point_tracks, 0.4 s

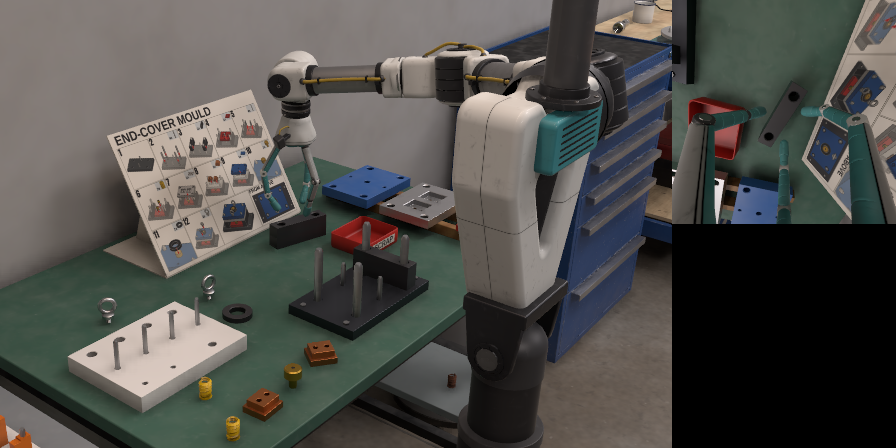R -87 -40 1993, -2 91 42, -62 -34 71, 62, tips 0 -38 199, 32 18 200, -32 19 200. Base. Camera 1735, 3 -91 -42
0: (294.7, 151.5, 1.942)
1: (305.7, 210.6, 1.964)
2: (283.3, 198.0, 2.022)
3: (0.000, -0.038, 0.199)
4: (0.032, 0.018, 0.200)
5: (-0.032, 0.019, 0.200)
base: (0.000, 0.000, 0.000)

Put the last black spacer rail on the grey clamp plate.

0: (294.8, 164.8, 1.964)
1: (305.8, 223.1, 1.985)
2: (283.6, 210.4, 2.043)
3: (0.000, -0.037, 0.200)
